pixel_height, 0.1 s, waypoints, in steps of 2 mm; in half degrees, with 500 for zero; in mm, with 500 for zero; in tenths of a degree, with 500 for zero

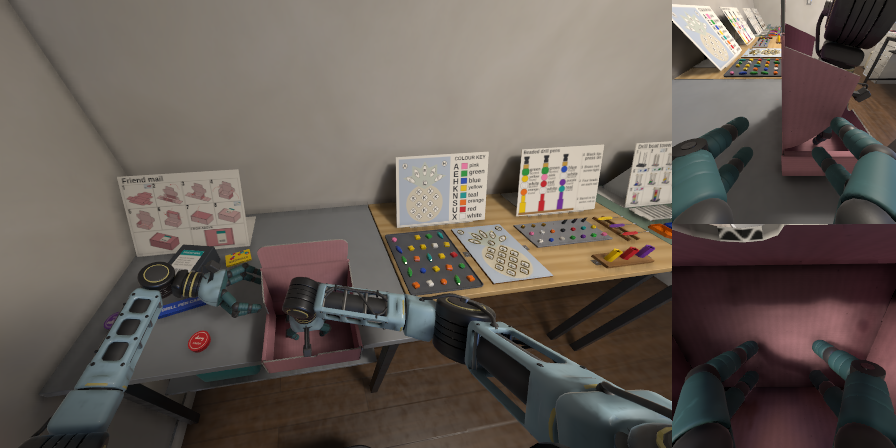R -75 641 289, -2 99 16, -99 0 -13, 56, tips 19 -34 131, 19 37 132, -19 37 131, -19 -37 131. L -206 520 330, 91 39 12, 13 1 -99, 83, tips 19 56 130, 19 -44 129, -19 -43 130, -19 40 131. Base. Camera 1444, 0 66 76, 100 0 0

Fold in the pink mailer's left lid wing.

R299318405507501501501t500498500i500500499m500501499r500500500 L235295462500504520485t500487501i500504501m500502501r500500500 B500500500
